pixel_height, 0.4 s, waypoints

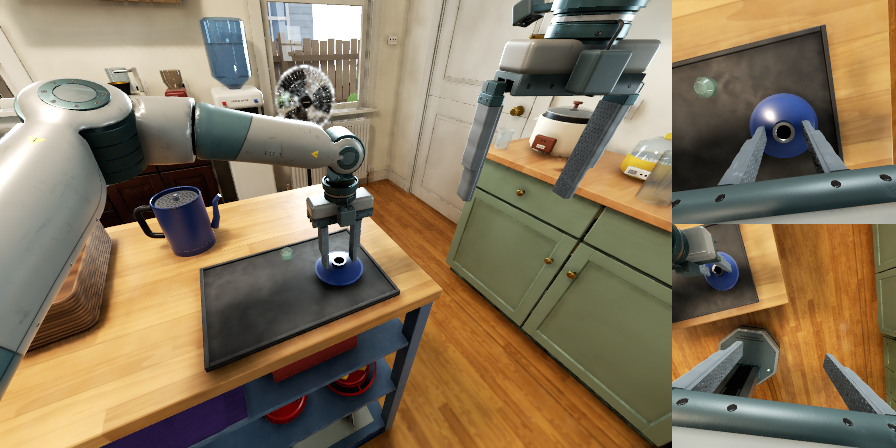R 245 167 320, 0 100 0, 100 0 5, 128. L 7 422 456, 0 100 0, 94 0 35, 57. Base. Camera 467, 0 58 82, 100 0 0

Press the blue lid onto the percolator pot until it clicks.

R515187300500500500500 L338258042500500499460 B500500500
